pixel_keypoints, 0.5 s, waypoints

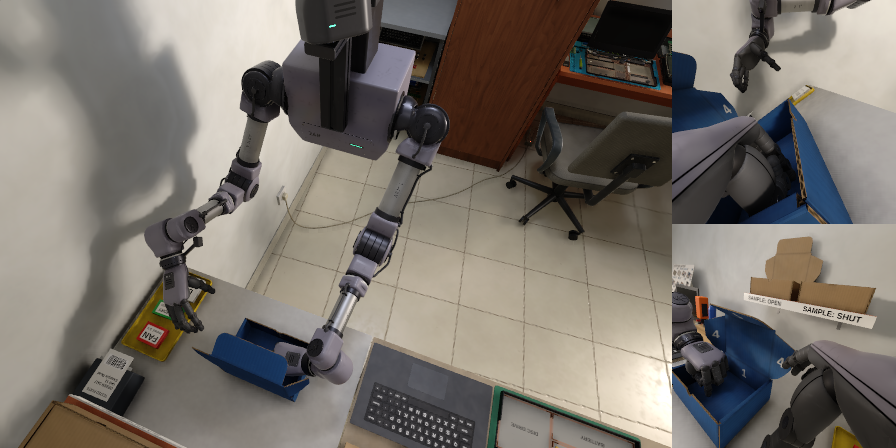R -354 227 969, 45 67 59, -7 69 -72, 96, tips 15 -12 123, 26 105 124, 5 107 125, -16 106 122, -40 101 104. L -159 384 1043, -34 44 83, 91 38 16, 0, tips 21 -44 80, 20 -44 123, 5 -44 74, -11 -40 66, -27 -37 60. Base. Camera 1921, 1 -54 -84

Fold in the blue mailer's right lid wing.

R320628507366623498353681524t500500500i500500500m500500500r500500500l500502500 L455686509450697508443693508t500500500i500502499m500501500r500500500l500500500 B500500500
